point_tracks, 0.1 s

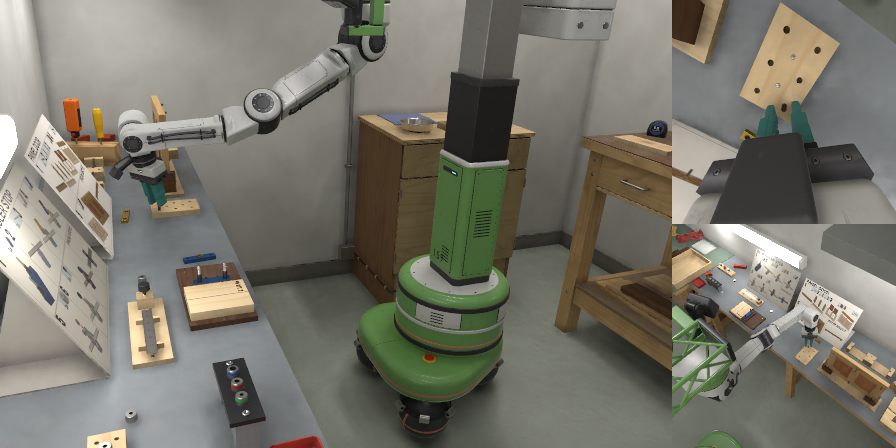R -500 -67 1622, 9 81 58, 87 22 -44, 22. Base. Camera 622, 4 -92 -38
0: (144.1, 161.6, 1.553)
1: (150.7, 197.4, 1.632)
2: (161.8, 200.4, 1.613)
base: (0.000, 0.000, 0.000)

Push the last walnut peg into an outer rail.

0: (144.4, 164.9, 1.556)
1: (150.9, 200.5, 1.635)
2: (162.0, 203.6, 1.617)
